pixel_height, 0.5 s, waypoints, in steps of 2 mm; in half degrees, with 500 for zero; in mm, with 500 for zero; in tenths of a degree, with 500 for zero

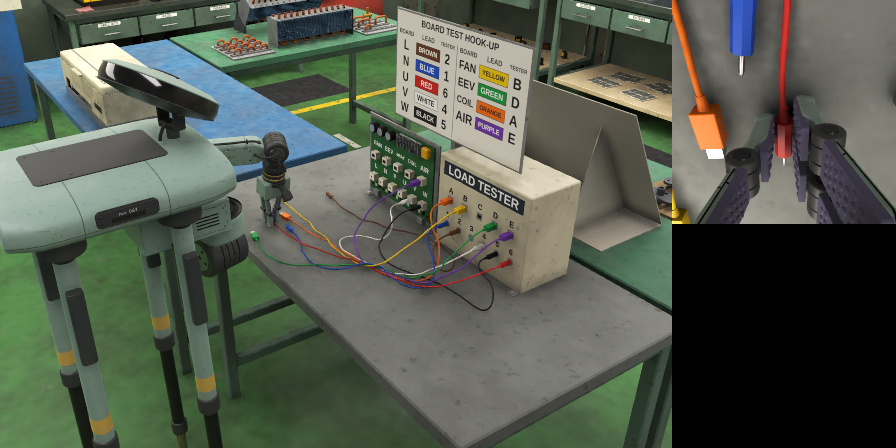R -209 1029 1884, -11 98 16, -80 0 -59, 12. Base. Camera 1900, -1 49 87, 100 2 0

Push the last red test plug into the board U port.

R284200466499523500488
